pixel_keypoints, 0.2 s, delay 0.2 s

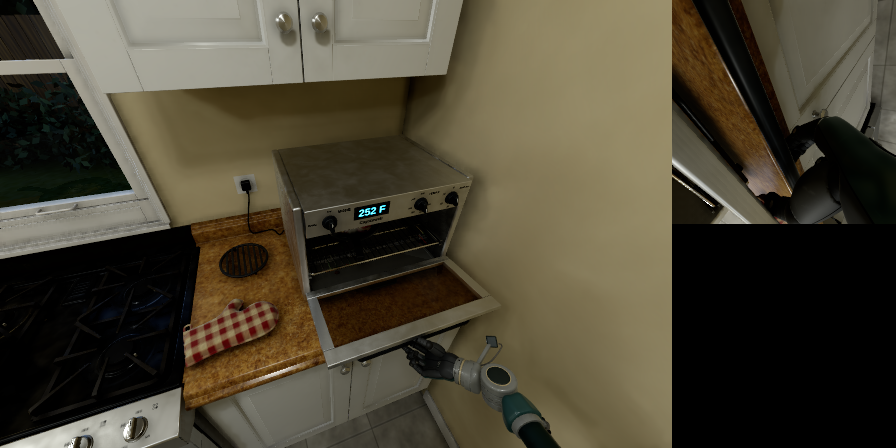R 194 313 694, -82 -50 26, -11 59 80, 39, tips 15 23 124, 24 74 125, 6 79 124, -10 41 63, -22 39 56. Base. Head -14 37. Camera 1615, 0 -79 -61

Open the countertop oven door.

R609709499573662494565670504t500493500i500501500m500495501r500500503l501500502 B500500500
